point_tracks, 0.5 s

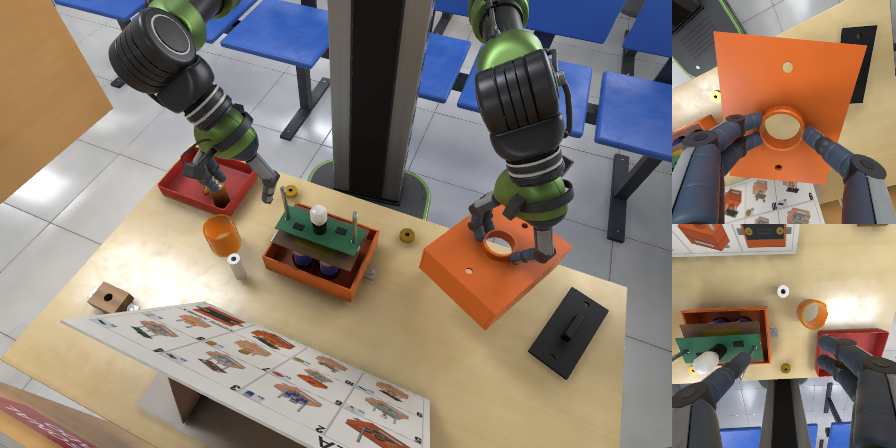R -152 -58 660, -1 55 83, -94 -29 18, 72, tips 0 -45 146, 12 45 147, -12 44 147. L 245 29 607, 1 57 82, 61 65 -46, 40, tips 0 28 144, 12 -30 146, -12 -29 146. Base. Camera 693, -2 -57 -82
0: (224.0, 131.2, 0.560)
1: (266.2, 194.7, 0.651)
2: (214.7, 178.8, 0.668)
3: (0.000, -0.045, 0.146)
4: (0.012, 0.045, 0.147)
5: (-0.012, 0.044, 0.147)
10: (532.0, 190.8, 0.508)
11: (517.3, 256.3, 0.593)
12: (485.0, 229.0, 0.621)
13: (0.000, 0.028, 0.144)
14: (0.012, -0.030, 0.146)
15: (-0.012, -0.029, 0.146)
base: (0.000, 0.000, 0.000)

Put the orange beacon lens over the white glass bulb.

0: (196.8, 173.6, 0.646)
1: (237.8, 224.6, 0.737)
2: (192.6, 209.9, 0.755)
4: (0.012, 0.044, 0.147)
10: (449.6, 109.3, 0.447)
11: (435.4, 193.9, 0.534)
12: (424.5, 168.1, 0.559)
13: (0.000, -0.008, 0.127)
14: (0.012, 0.004, 0.133)
15: (-0.012, 0.002, 0.134)
